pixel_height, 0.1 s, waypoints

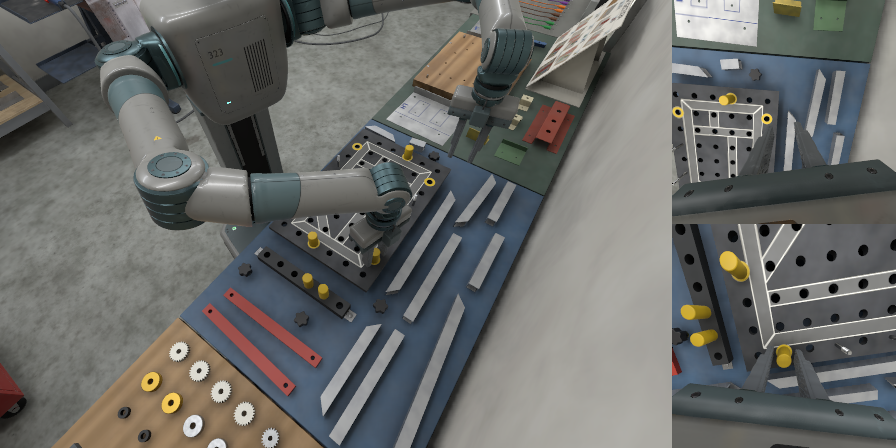R 79 692 344, 0 100 0, 80 0 60, 38. L 303 587 572, 0 100 0, 92 0 -39, 38. Base. Camera 755, -2 85 53, 100 2 0

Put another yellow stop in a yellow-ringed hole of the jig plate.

R375247102500501500500 L461153168500499500500 B500500500
